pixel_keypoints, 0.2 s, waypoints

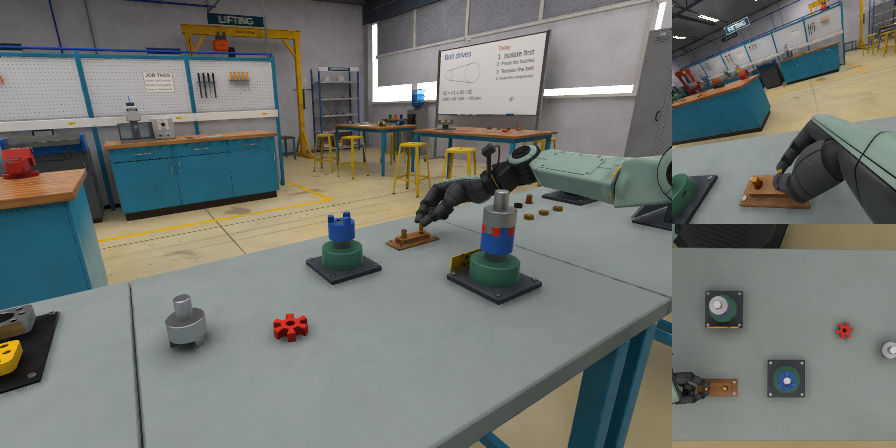R 218 -13 912, -70 71 -9, -36 -24 90, 0, tips 19 45 148, 22 66 150, 8 52 86, -13 48 76. Camera 336, -4 -95 -31

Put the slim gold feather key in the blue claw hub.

R612425475581478474577475474t501512496i502488496m500500496r500500497
